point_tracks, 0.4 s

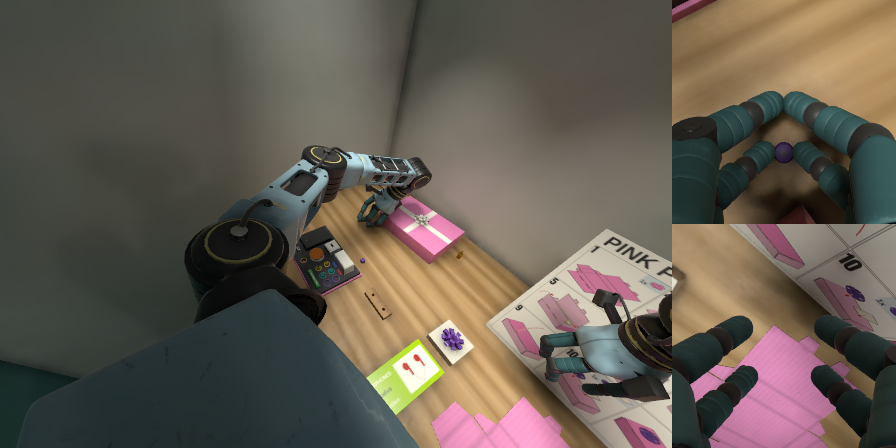R 395 248 381, 0 69 72, 94 24 -23, 36, tips 19 -26 131, 19 26 131, -19 26 131, -19 -26 131. L 98 -16 759, -56 57 60, 1 -72 69, 0, tips 19 7 131, 19 -8 131, -19 -13 131, -19 14 131. Base. Head 60 46. Camera 564, 0 -69 -72
0: (635.5, 348.5, 0.294)
1: (548.1, 362.5, 0.388)
2: (587.4, 375.4, 0.374)
3: (0.019, -0.026, 0.131)
4: (0.019, 0.026, 0.131)
5: (-0.019, 0.026, 0.131)
6: (-0.019, -0.026, 0.131)
10: (389.1, 195.7, 0.687)
11: (363.8, 216.3, 0.766)
12: (364.3, 220.5, 0.752)
13: (0.019, 0.007, 0.131)
14: (0.019, -0.008, 0.131)
15: (-0.019, -0.013, 0.131)
16: (-0.019, 0.014, 0.131)
base: (0.000, 0.000, 0.000)
head: (1.041, 0.804)

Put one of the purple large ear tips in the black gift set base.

0: (635.4, 348.4, 0.295)
1: (548.2, 362.4, 0.388)
2: (587.2, 375.2, 0.375)
10: (389.4, 187.6, 0.646)
11: (362.7, 210.2, 0.725)
12: (363.2, 214.6, 0.711)
13: (0.019, 0.003, 0.129)
14: (0.019, -0.002, 0.128)
15: (-0.019, -0.005, 0.129)
16: (-0.019, 0.005, 0.129)
head: (1.038, 0.804)
